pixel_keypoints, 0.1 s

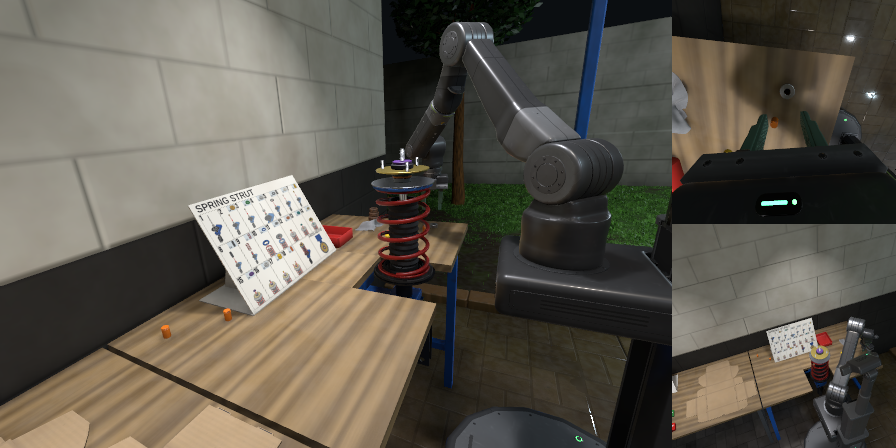R 368 -68 1214, 10 93 35, 95 2 -30, 46. Base. Camera 418, -8 -95 -30

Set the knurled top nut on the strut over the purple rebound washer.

R596432524587478519605478519 B500500500
